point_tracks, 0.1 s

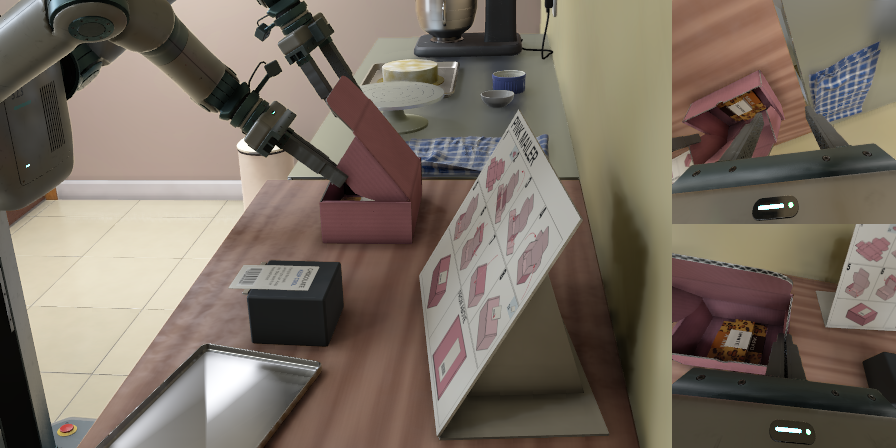R 6 -79 1511, 81 58 10, -15 38 -91, 2. L 21 -238 1722, 55 80 24, 38 -49 79, 78. Base. Camera 619, -6 -92 -38
0: (280.3, 134.3, 1.499)
1: (339.2, 173.9, 1.521)
2: (337.3, 178.1, 1.501)
10: (311.5, 46.5, 1.694)
11: (355.0, 90.0, 1.761)
12: (336.3, 109.4, 1.684)
base: (0.000, 0.000, 0.000)

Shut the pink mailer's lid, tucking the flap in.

0: (280.7, 134.5, 1.499)
1: (339.5, 174.2, 1.521)
2: (337.7, 178.2, 1.502)
10: (326.3, 20.6, 1.680)
11: (368.3, 69.4, 1.739)
12: (334.0, 89.5, 1.685)
